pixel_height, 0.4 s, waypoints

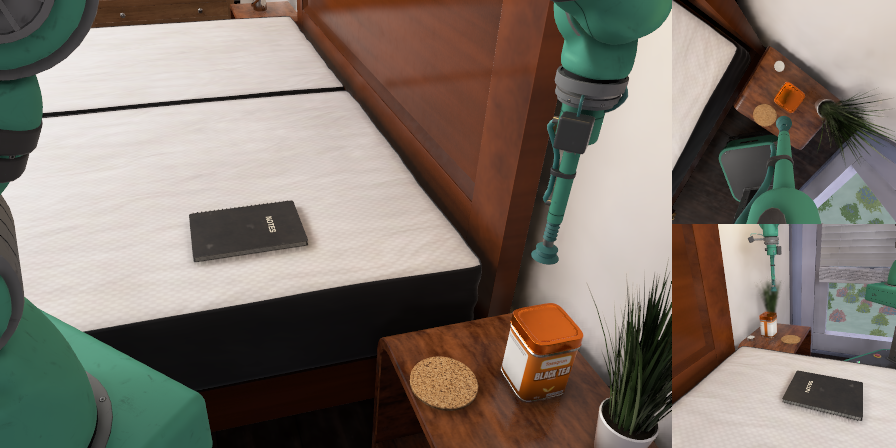R 262 433 582, -1 100 -1, 86 1 -50, 40. Camera 674, 0 55 83, 100 0 0

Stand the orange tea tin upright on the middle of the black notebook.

R551304148501500499500
